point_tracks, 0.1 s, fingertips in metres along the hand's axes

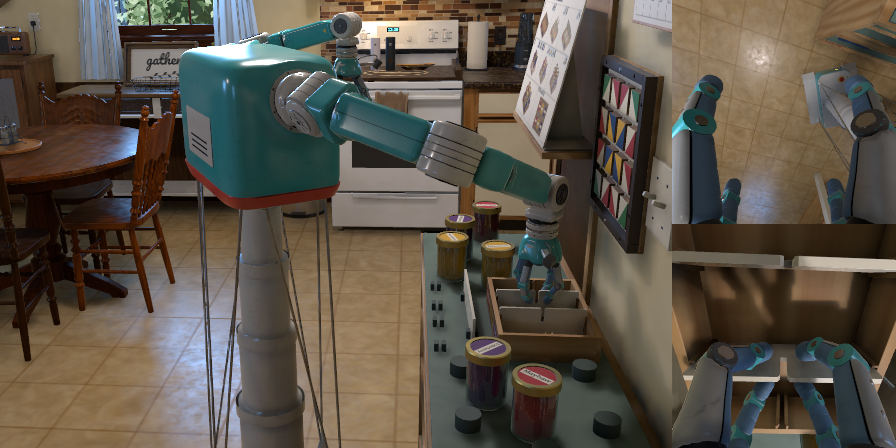R 397 139 1496, 2 94 33, -65 -24 72, 32, tips 0 -23 123, 23 0 123, 0 22 123, -22 0 123. L 33 -341 2137, 2 95 32, 83 16 -53, 126, tips 0 73 123, 73 0 123, 0 -73 123, -73 0 123. Base. Camera 687, -2 -95 -32
0: (540.4, 236.6, 1.456)
1: (547.1, 297.7, 1.477)
2: (524.9, 289.6, 1.514)
3 thumb: (0.000, -0.023, 0.123)
4 index: (0.023, 0.000, 0.123)
5 middle: (0.000, 0.022, 0.123)
6 ring: (-0.022, 0.000, 0.123)
10: (345.9, 58.9, 2.099)
11: (368.7, 104.2, 2.098)
12: (325.1, 100.2, 2.176)
13 thumb: (0.000, 0.073, 0.123)
14 index: (0.073, 0.000, 0.123)
15 middle: (0.000, -0.073, 0.123)
16 ring: (-0.073, 0.000, 0.123)
base: (0.000, 0.000, 0.000)

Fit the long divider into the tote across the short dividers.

0: (540.7, 230.5, 1.451)
1: (547.7, 291.9, 1.472)
2: (525.1, 283.9, 1.510)
5 middle: (0.000, 0.023, 0.123)
10: (345.9, 58.9, 2.099)
11: (368.7, 104.2, 2.098)
12: (325.1, 100.1, 2.176)
